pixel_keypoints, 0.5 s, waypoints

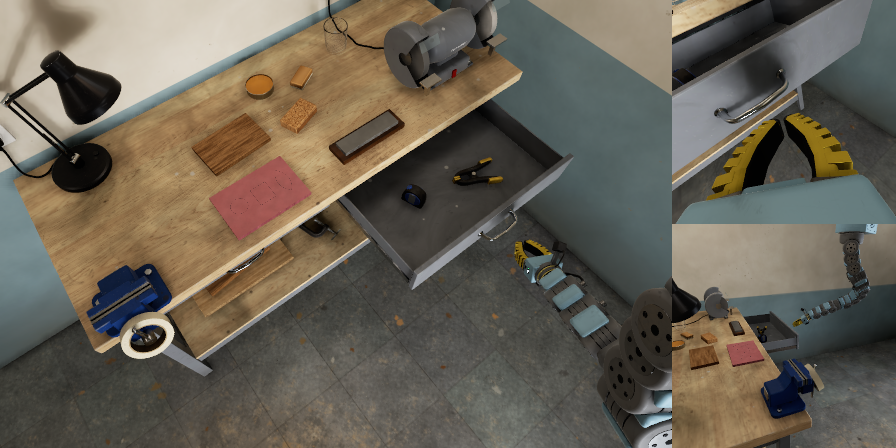R 536 61 1270, -13 -51 85, 99 -15 5, 6. Base. Camera 1222, -2 -47 -88

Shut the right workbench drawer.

R697545508668517510678513511 B500500500
